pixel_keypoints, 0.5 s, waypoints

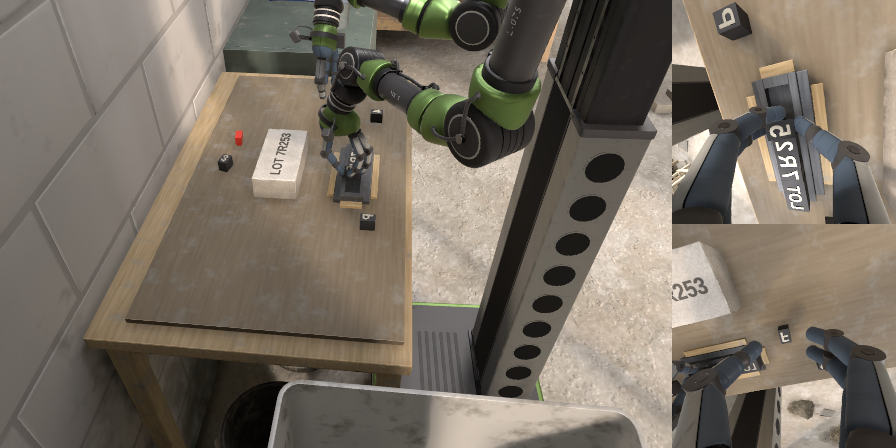R -24 -335 1313, 1 73 69, 24 -67 70, 48, tips 0 -33 145, 12 32 147, -12 32 147. L 29 -121 1202, 19 85 50, -89 -7 45, 17, tips 0 18 145, 12 -7 144, -12 -24 147. Base. Camera 804, 0 -73 -69

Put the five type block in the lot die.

R488221500486304498493281502t500500500i500500500m500500500 L507343506507419504516421510t500492497i500499500m500515495 B500500500
